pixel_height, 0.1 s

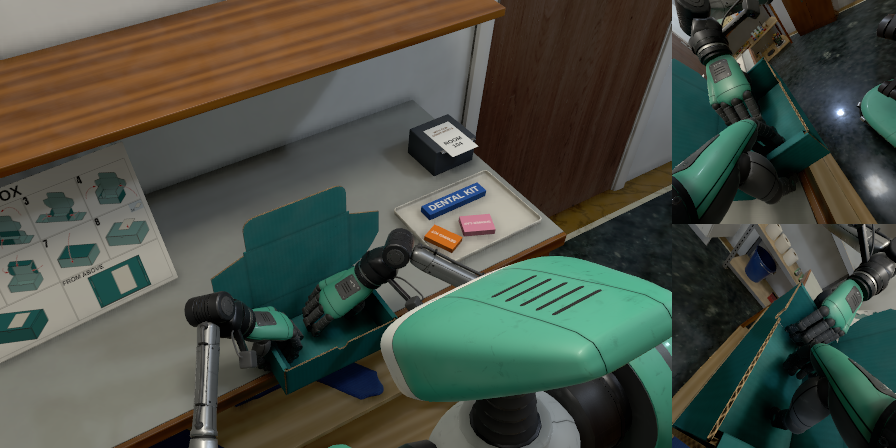R -9 1093 837, -15 96 23, -87 -2 -49, 58, tips 11 15 124, 18 90 124, 4 85 125, -12 86 121, -28 88 109. L -117 1090 747, -3 100 -1, -87 -3 -50, 29, tips 15 -27 123, 21 -70 125, 4 -72 124, -12 -71 122, -28 -71 109. Base. Camera 1110, 0 70 71, 100 1 0

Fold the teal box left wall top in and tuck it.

R336327000499500497505t504495501i503498501m500500500r500500500l500500500 L273361018499500501483t501491499i500508499m500504500r500502500l500501500 B500500500
